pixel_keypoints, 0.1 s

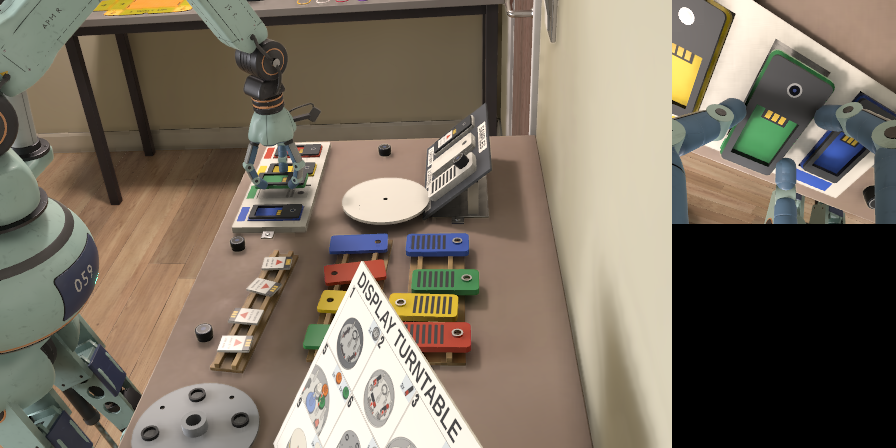R -113 -93 1591, 9 84 53, -13 54 -83, 56, tips 0 -41 147, 28 19 146, -29 19 146. Base. Camera 803, -10 -84 -53

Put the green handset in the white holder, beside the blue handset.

R436354503446424499441445507t500508498i499494499m501495499
